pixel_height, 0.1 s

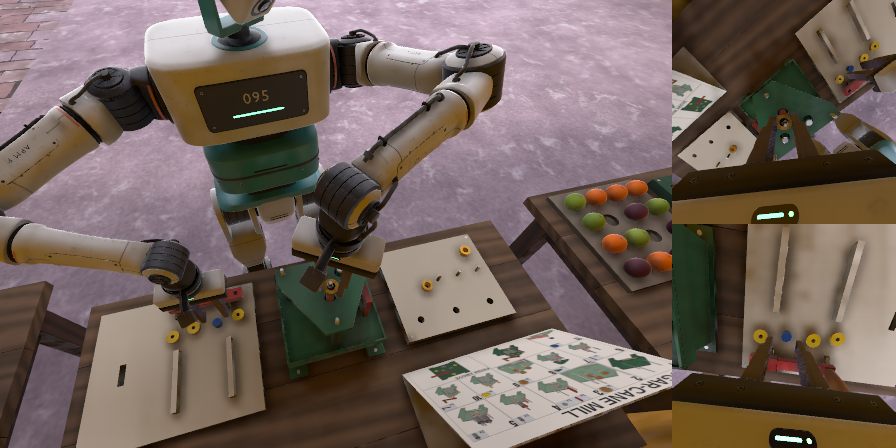R -283 720 248, 0 100 0, -97 0 -25, 42. L 0 518 233, -7 100 2, -96 -7 27, 28. Base. Camera 760, 1 81 59, 100 -2 0

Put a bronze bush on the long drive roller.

R213313040 L330285240499500497472 B500500500
